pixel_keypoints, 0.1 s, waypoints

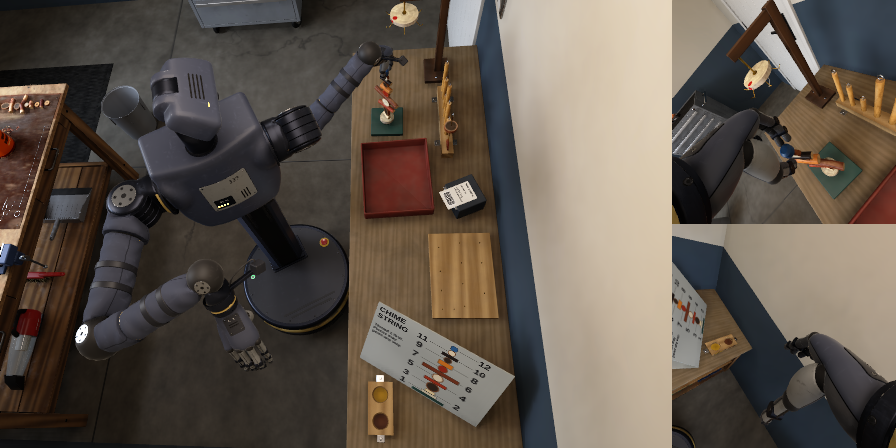R -180 259 1072, 12 38 92, 43 81 -39, 96, tips 15 -12 123, 21 106 124, 4 106 125, -13 107 122, -28 104 102. L 175 -538 1651, 12 39 91, -32 89 -33, 27, tips 15 -26 124, 23 -68 125, 7 -68 125, -10 -41 66, -21 -39 59. Camera 2424, -12 -38 -92

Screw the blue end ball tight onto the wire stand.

R406653500412633500430702500 L548235500548279501549266500t500498500i500502500m500502500l500500500
